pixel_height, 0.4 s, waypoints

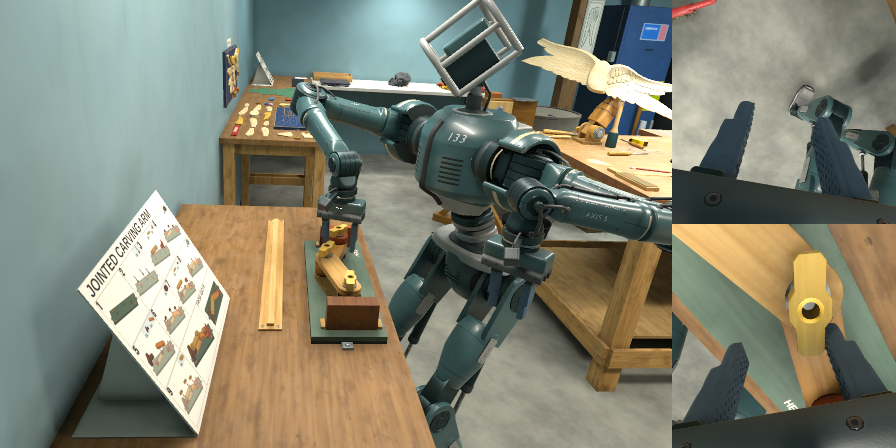R 40 529 1160, 0 100 0, -96 0 26, 58. L 345 474 811, 0 100 0, -74 0 67, 45. Base. Camera 631, 2 38 93, 100 -6 0

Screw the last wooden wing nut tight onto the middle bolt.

R349250102500480499499 L506305156 B500500500
